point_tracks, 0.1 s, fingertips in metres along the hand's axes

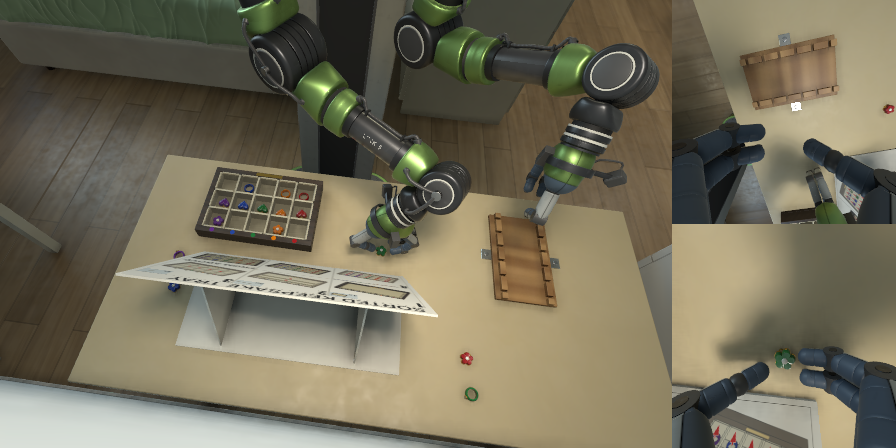R 97 53 791, -4 48 88, 99 -8 8, 28, tips 0 -23 129, 12 22 131, -12 22 131. L 351 -36 671, -4 48 88, -41 80 -45, 36, tips 0 27 129, 12 -26 131, -12 -26 131. Base. Camera 730, 3 -48 -88
0: (389.9, 220.7, 0.685)
1: (369.6, 248.9, 0.789)
2: (391.6, 247.0, 0.793)
3 thumb: (0.000, -0.023, 0.129)
4 index: (0.012, 0.022, 0.131)
5 middle: (-0.012, 0.022, 0.131)
10: (568.0, 161.5, 0.565)
11: (526.3, 215.0, 0.658)
12: (531.7, 191.1, 0.683)
13 thumb: (0.000, 0.027, 0.129)
14 index: (0.012, -0.026, 0.131)
15 middle: (-0.012, -0.026, 0.131)
base: (0.000, 0.000, 0.000)

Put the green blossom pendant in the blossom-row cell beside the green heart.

0: (389.0, 223.5, 0.693)
1: (370.7, 250.8, 0.797)
2: (389.0, 249.4, 0.800)
3 thumb: (0.000, -0.018, 0.129)
4 index: (0.012, 0.017, 0.131)
5 middle: (-0.012, 0.017, 0.131)
10: (568.1, 161.4, 0.565)
11: (526.4, 215.0, 0.658)
12: (531.8, 191.0, 0.683)
13 thumb: (0.000, 0.027, 0.130)
